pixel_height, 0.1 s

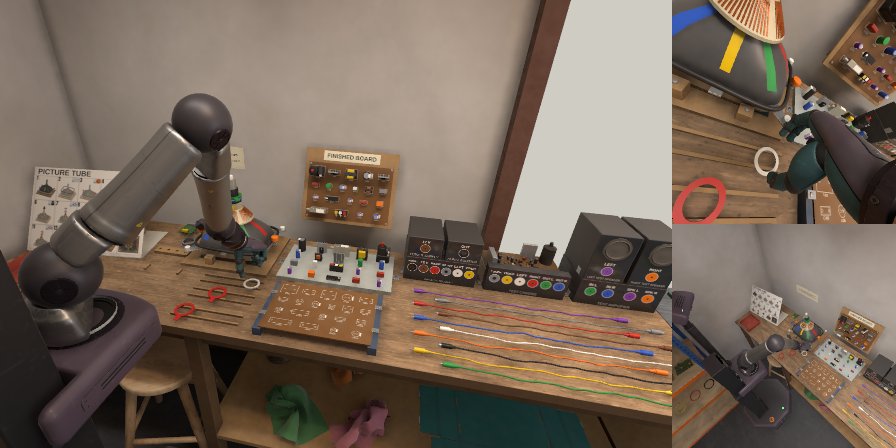R -248 639 911, -1 100 0, 45 0 89, 58, tips 15 11 124, 24 83 125, 6 83 126, -10 40 66, -21 39 60. Base. Camera 708, 1 46 89, 100 -3 0

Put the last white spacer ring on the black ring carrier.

R250269062500499499501t500500500i500500500m500500500r500500500l500500500 B500500500
